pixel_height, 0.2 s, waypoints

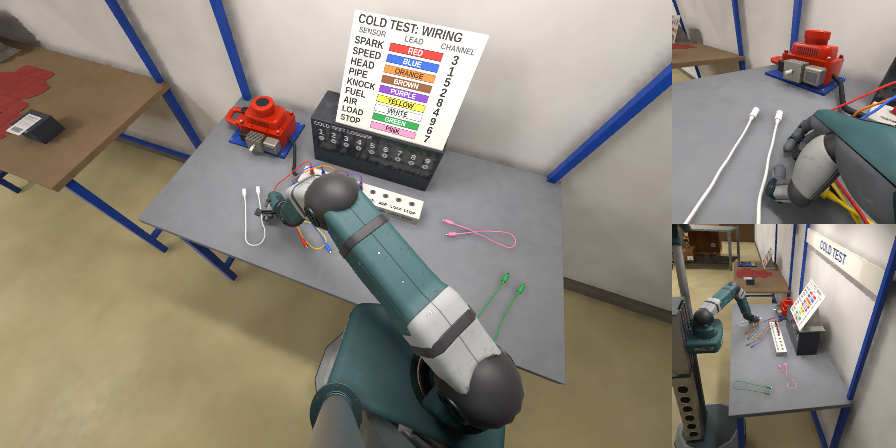R -258 836 508, -58 81 -2, 0 2 100, 12, tips 17 27 106, 17 66 108, 6 43 74. Base. Head 21 61. Camera 840, 0 88 48, 100 0 0

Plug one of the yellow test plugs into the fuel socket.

R268212000500501500500t500500500i500500500m500501500 B500500500
